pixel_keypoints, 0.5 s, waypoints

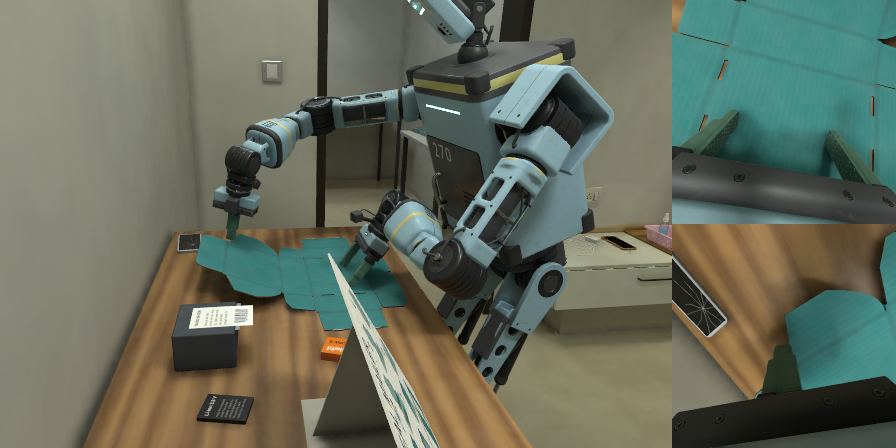R -284 29 1360, -22 91 34, 96 26 -6, 0. L 32 121 1290, -60 78 17, -16 -33 93, 109. Base. Camera 1333, 2 -94 -33

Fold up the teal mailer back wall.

R401424496389486493401490492 L539521503506559505516593500
